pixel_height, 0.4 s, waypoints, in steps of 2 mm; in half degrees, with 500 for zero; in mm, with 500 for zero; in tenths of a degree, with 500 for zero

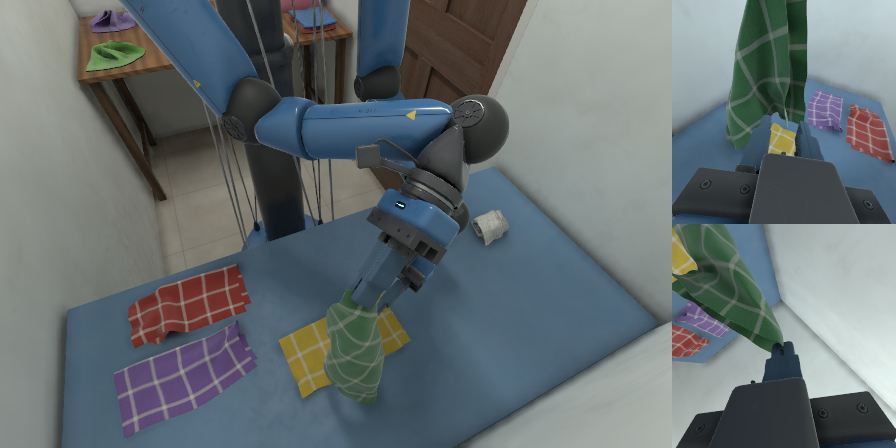R 41 354 169, -53 56 -63, 35 -54 -77, 2. L 68 533 239, -70 23 -67, -69 0 72, 32. Base. Camera 1444, 2 79 61, 100 -2 0

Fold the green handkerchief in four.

R363292545500500500499 L355312452500500500496 B500500500
